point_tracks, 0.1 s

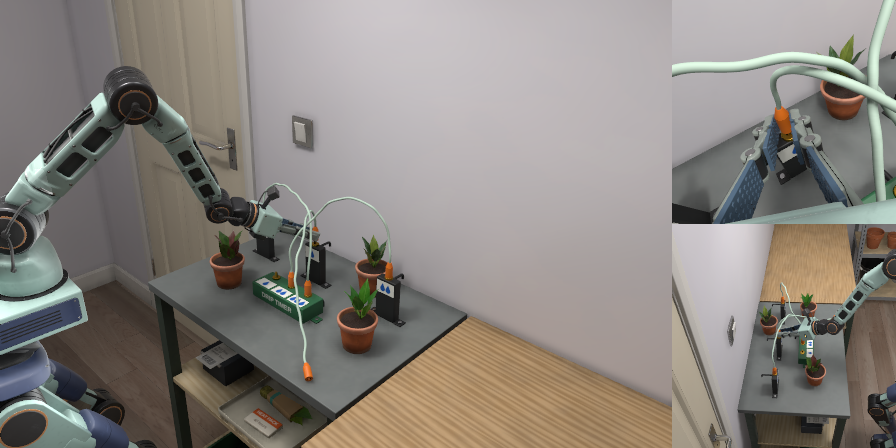R -71 25 1534, 77 25 58, 47 38 -79, 17. Camera 827, 0 -91 -42
0: (272.0, 221.1, 1.464)
1: (306.0, 229.6, 1.549)
2: (311.9, 234.9, 1.520)

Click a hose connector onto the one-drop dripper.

0: (272.2, 223.4, 1.467)
1: (307.4, 233.1, 1.545)
2: (310.6, 236.0, 1.529)
